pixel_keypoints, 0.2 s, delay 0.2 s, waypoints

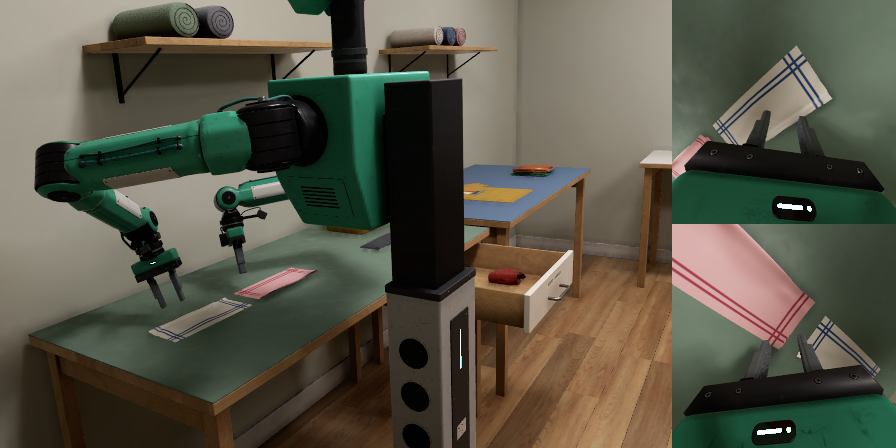R -272 131 1717, 23 97 -2, 21 -7 -98, 40. L -419 193 1505, 36 92 13, -93 36 -1, 40. Base. Camera 1387, -6 -97 -24

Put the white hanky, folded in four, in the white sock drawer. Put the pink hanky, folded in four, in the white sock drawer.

R419498512428555519421560520 L339540502339611500362599518 B500500500
